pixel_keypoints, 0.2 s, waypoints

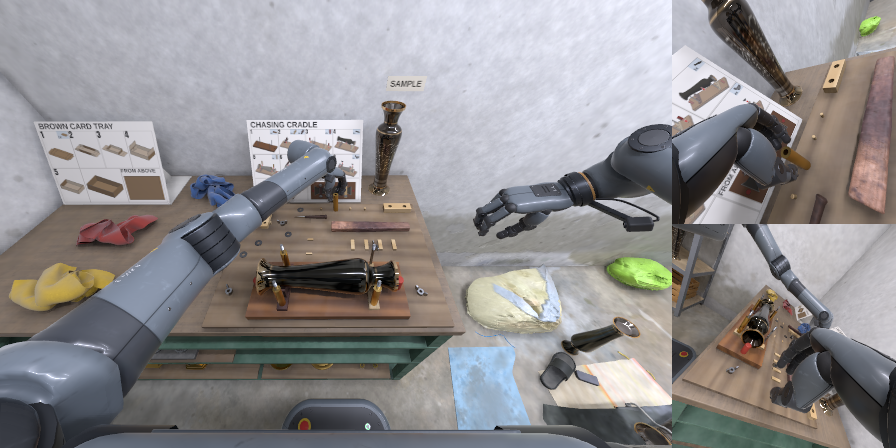R 353 16 503, -23 62 75, -96 -28 -6, 30, tips 17 24 123, 26 70 125, 6 70 125, -13 40 66. L -3 -106 800, 3 70 72, -64 56 -52, 33, tips 17 -22 124, 26 -71 125, 6 -72 124, -13 -40 66. Base. Head 0 47. Camera 600, 0 -68 -73

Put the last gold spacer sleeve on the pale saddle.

R704451500666515500644503500t500500500i500500500m500500500r500500500 L497413507492463503504450510t500500500i500500500r500500500 B500500500
